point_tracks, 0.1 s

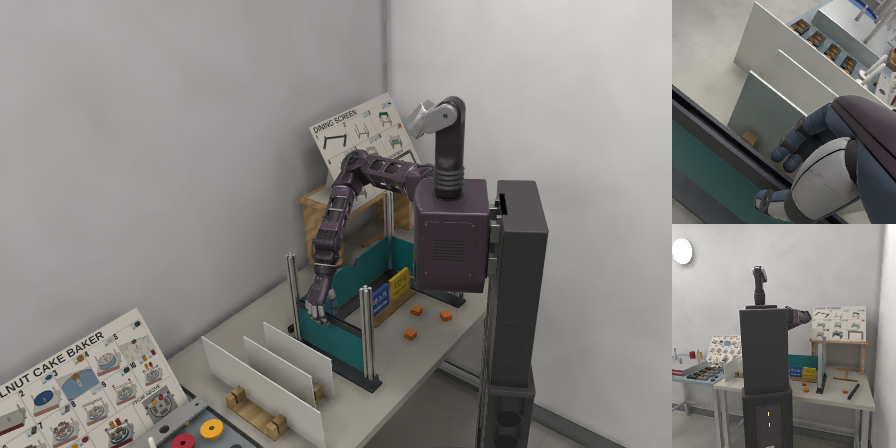R -17 251 1542, 27 86 44, -55 51 -66, 24, tips 13 20 105, 18 58 106, 3 58 105, -11 59 103, -23 60 92. Base. Camera 1157, -7 -87 -50
0: (316.0, 279.7, 1.490)
1: (333.3, 310.7, 1.557)
2: (324.1, 320.9, 1.527)
3: (0.013, 0.020, 0.105)
4: (0.018, 0.058, 0.106)
5: (0.003, 0.058, 0.105)
6: (-0.011, 0.059, 0.103)
7: (-0.023, 0.060, 0.092)
base: (0.000, 0.000, 0.000)

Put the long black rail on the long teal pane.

0: (315.9, 277.9, 1.487)
1: (333.3, 309.0, 1.554)
2: (324.0, 319.2, 1.525)
3: (0.012, 0.020, 0.105)
5: (0.003, 0.059, 0.105)
6: (-0.011, 0.058, 0.103)
7: (-0.023, 0.059, 0.092)
